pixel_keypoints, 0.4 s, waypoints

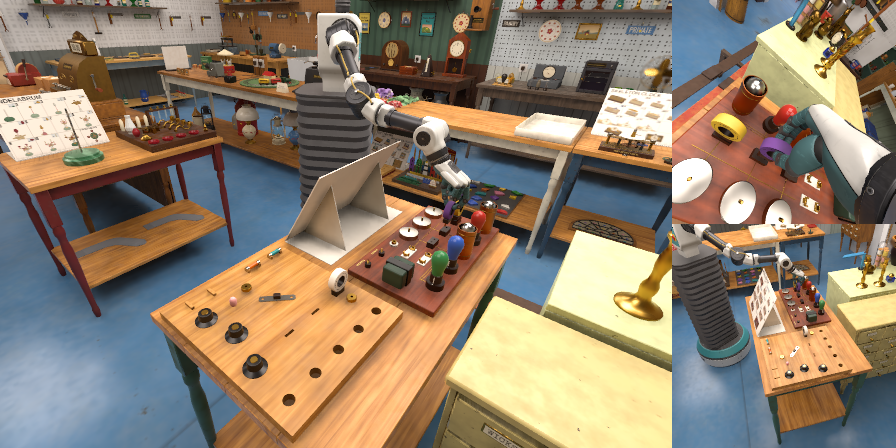R 360 -63 1064, -2 86 51, 79 33 -51, 13, tips 15 31 124, 23 59 125, 6 59 126, -10 43 56, -22 42 51. Base. Camera 597, 1 -86 -51

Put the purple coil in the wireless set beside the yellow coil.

R620417506610471499616473505t502515495i500494498m499492496r500500500l501500500 B500500500
